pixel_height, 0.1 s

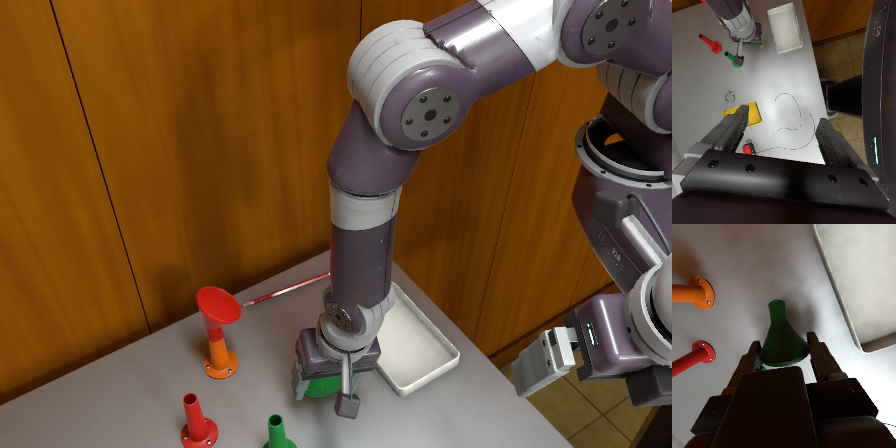R -16 829 536, -18 97 14, 96 14 26, 63. L 205 498 332, -15 94 31, 98 11 15, 94. Camera 872, 0 70 71, 100 0 0

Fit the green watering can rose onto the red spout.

R317371074491517506490 L584371374500500500500
